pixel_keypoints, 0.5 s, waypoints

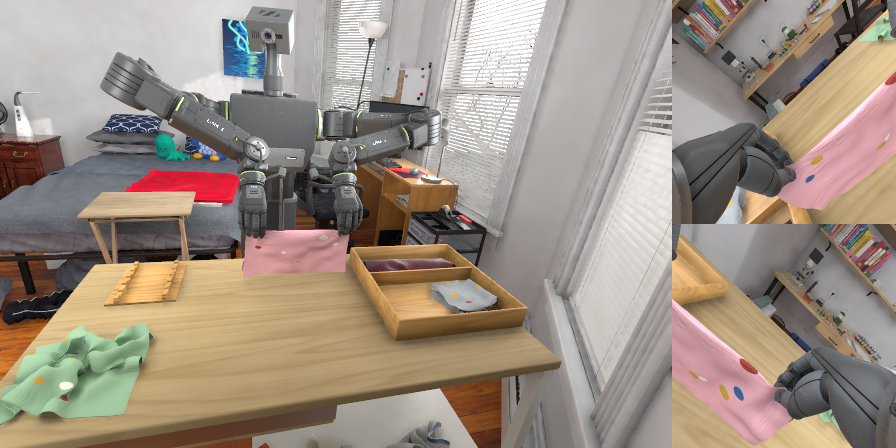R -191 22 829, -9 92 37, 25 38 -89, 0, tips 13 40 101, 19 47 105, 4 47 105, -11 42 103, -23 43 92. L 14 18 885, -8 93 37, -25 -38 89, 0, tips 14 -36 103, 18 -48 106, 5 -45 105, -11 -40 102, -23 -42 92. Base. Camera 499, 8 -93 -37

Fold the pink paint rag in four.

R423442500t506528480i497479489m499489494r500501500l500501500 L508443500t504467478i498523489m499510495r500499500l500500500
